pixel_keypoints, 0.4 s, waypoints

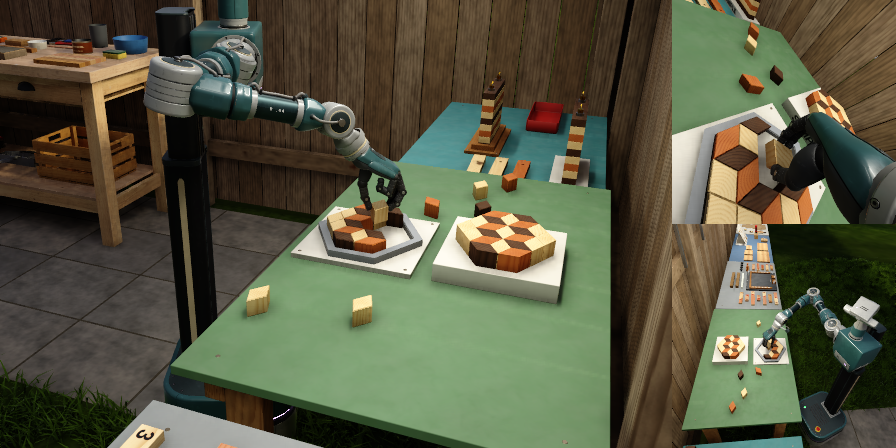R 94 -44 1464, -1 91 42, 99 -5 15, 30, tips 15 25 124, 23 70 126, 7 70 125, -10 43 56, -22 41 51. Base. Camera 650, 1 -91 -41

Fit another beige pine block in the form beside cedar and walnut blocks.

R543403507534481506549481504t501510498i499494499m500495499r500500500l501499501
